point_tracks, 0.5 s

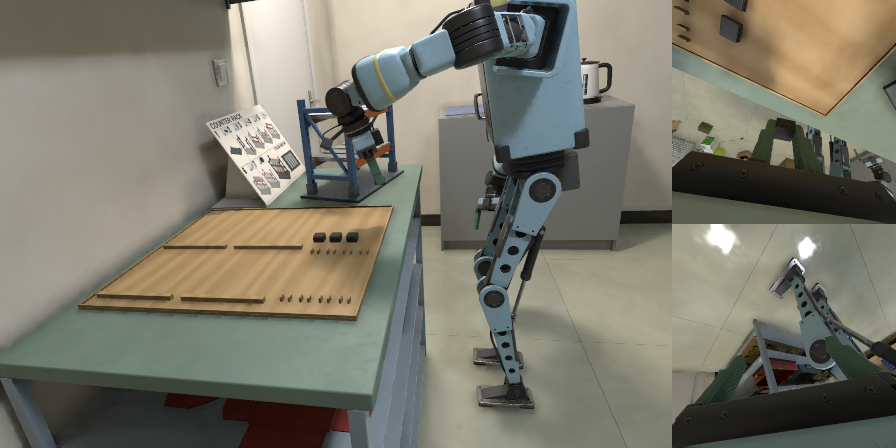R 646 12 1903, -19 97 -13, 59 1 -81, 110. L 105 -113 1106, 41 85 32, -1 -35 94, 24. Base. Camera 1271, -10 -93 -36
0: (491.7, 198.5, 1.919)
1: (474.7, 225.6, 1.956)
2: (501.2, 226.0, 1.850)
10: (358.6, 132.1, 1.067)
11: (376.9, 174.7, 1.127)
12: (378.6, 179.2, 1.085)
base: (0.000, 0.000, 0.000)

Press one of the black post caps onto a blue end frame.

0: (491.7, 198.5, 1.919)
1: (474.7, 225.6, 1.956)
2: (501.1, 226.0, 1.850)
10: (369.3, 99.9, 1.134)
11: (384.6, 142.3, 1.190)
12: (387.1, 143.5, 1.171)
